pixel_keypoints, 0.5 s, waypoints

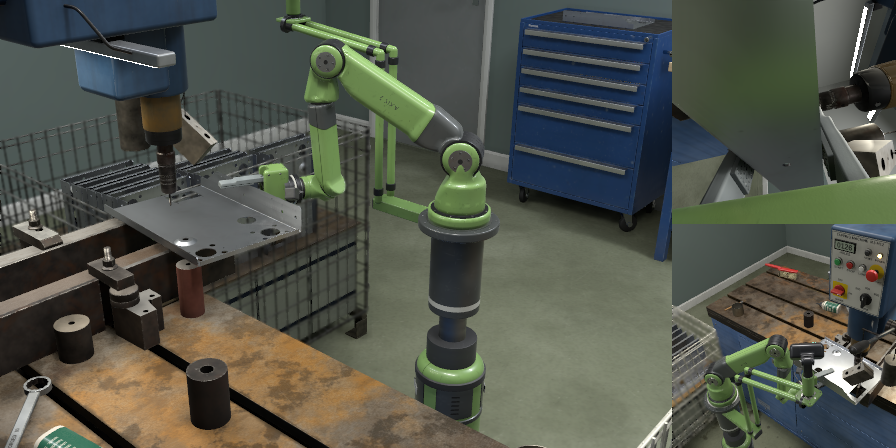R -234 -51 1633, -93 14 -34, 0 -92 -38, 52. Camera 736, -1 -92 -40

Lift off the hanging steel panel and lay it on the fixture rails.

R404456489349488482347445485
